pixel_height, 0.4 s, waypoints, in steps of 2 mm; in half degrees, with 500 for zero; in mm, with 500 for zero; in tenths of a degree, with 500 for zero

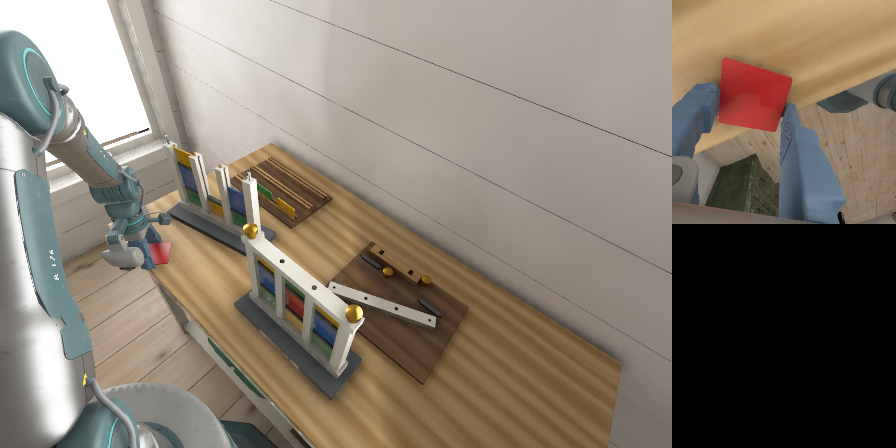R -419 747 501, 2 99 -12, 18 -12 -98, 73. Base. Camera 1500, 8 73 68, 99 -11 0

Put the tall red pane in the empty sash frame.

R147264376499499500499 B500500500
